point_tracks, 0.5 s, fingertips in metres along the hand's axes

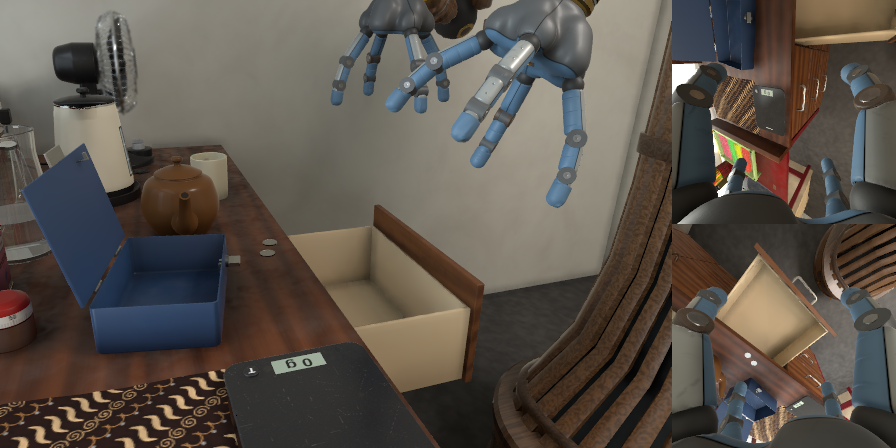R 105 -241 987, -2 93 36, 35 35 -87, 195, tips 0 -110 179, 109 0 179, 0 109 179, -109 0 179. L 164 -95 627, -52 84 17, 33 1 94, 195, tips 0 110 179, 110 0 179, 0 -110 179, -110 0 179. Camera 611, 2 -93 -36
0: (395.3, 25.0, 0.944)
1: (368.0, 86.7, 1.081)
2: (419.2, 102.3, 0.894)
3 thumb: (0.000, -0.110, 0.179)
4 index: (0.109, 0.000, 0.179)
5 middle: (0.000, 0.109, 0.179)
6 ring: (-0.109, 0.000, 0.179)
10: (531.9, 52.6, 0.607)
11: (479.5, 155.4, 0.729)
12: (464.5, 126.0, 0.525)
13 thumb: (0.000, 0.110, 0.179)
14 index: (0.110, 0.000, 0.179)
15 middle: (0.000, -0.110, 0.179)
16 ring: (-0.110, 0.000, 0.179)

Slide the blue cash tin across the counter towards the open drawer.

0: (395.3, 25.2, 0.944)
1: (368.0, 86.8, 1.081)
2: (419.2, 102.4, 0.894)
10: (532.5, 49.0, 0.599)
11: (486.2, 153.3, 0.723)
12: (454.4, 124.4, 0.526)
